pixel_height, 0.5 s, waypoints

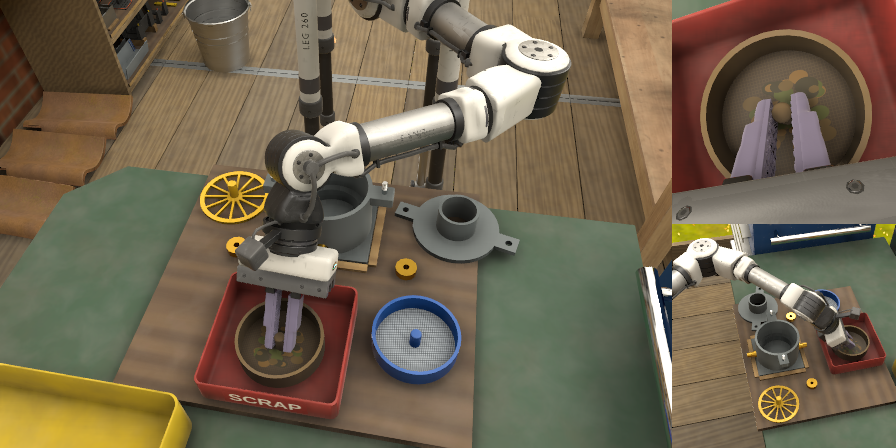R -88 623 335, -14 81 -57, -97 0 24, 13. Camera 665, -2 77 64, 100 3 0

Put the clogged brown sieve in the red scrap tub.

R280338040500500500514
